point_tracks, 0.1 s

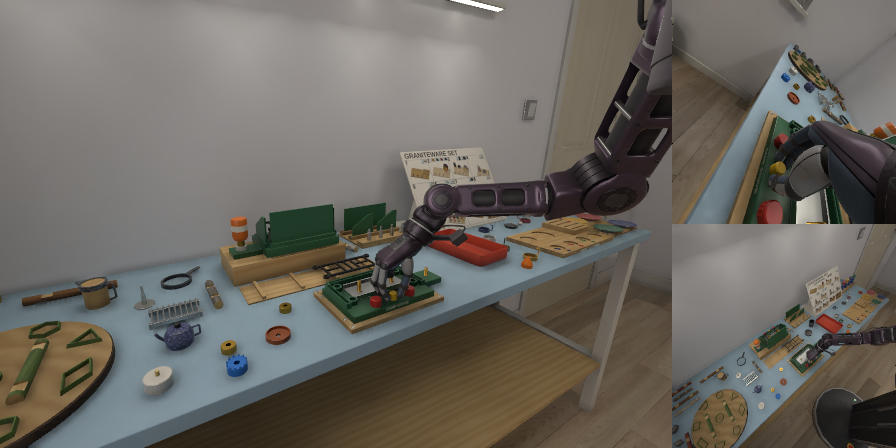R 113 137 644, 1 96 29, -97 8 -24, 14, tips 13 26 104, 20 53 105, 5 53 105, -8 34 55, -18 33 50. Base. Camera 355, -1 -96 -29
0: (394.8, 235.1, 0.609)
1: (400.1, 291.1, 0.648)
2: (384.1, 293.4, 0.640)
3: (0.013, 0.026, 0.104)
4: (0.020, 0.053, 0.105)
5: (0.005, 0.053, 0.105)
6: (-0.008, 0.034, 0.055)
7: (-0.018, 0.033, 0.050)
base: (0.000, 0.000, 0.000)

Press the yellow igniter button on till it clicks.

0: (394.8, 235.1, 0.609)
1: (398.9, 291.3, 0.647)
2: (385.3, 293.3, 0.640)
3: (0.012, 0.029, 0.104)
4: (0.020, 0.050, 0.105)
5: (0.005, 0.049, 0.105)
